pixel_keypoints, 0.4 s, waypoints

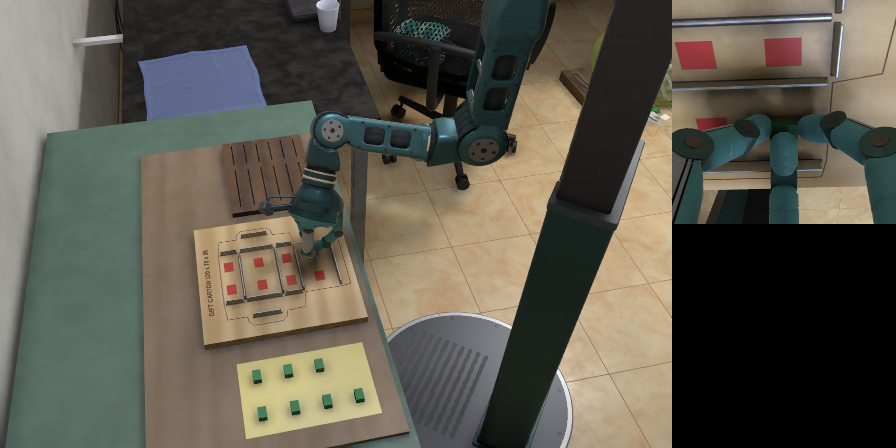R -36 46 1322, 0 70 71, 34 -67 66, 12, tips 0 -19 155, 18 10 152, 3 -2 142. Base. Camera 1016, 0 -70 -71

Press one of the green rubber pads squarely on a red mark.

R479468502475547499485523506t500484495i505502500m500500500 B500500500
